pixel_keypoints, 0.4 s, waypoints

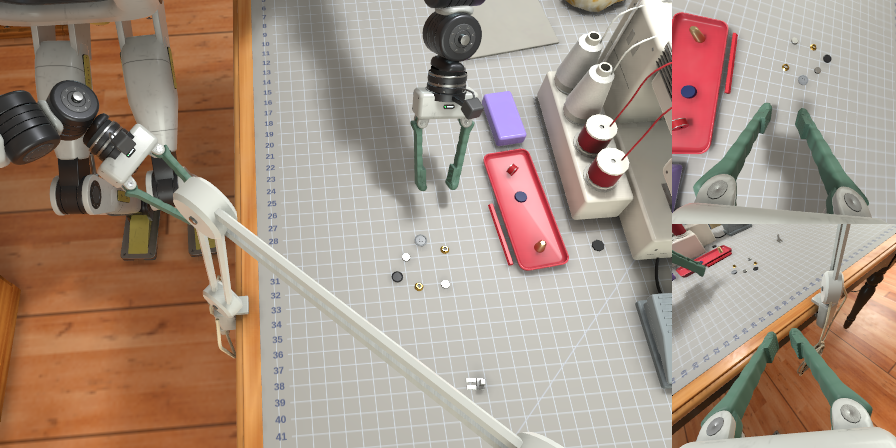R -236 -26 1027, 73 61 31, -49 78 -39, 19. L 178 -78 1072, -2 89 45, -99 5 -13, 39. Camera 979, 0 -44 -90

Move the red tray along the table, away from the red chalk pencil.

R303409500368463500354489500 L646335470624425497649412503
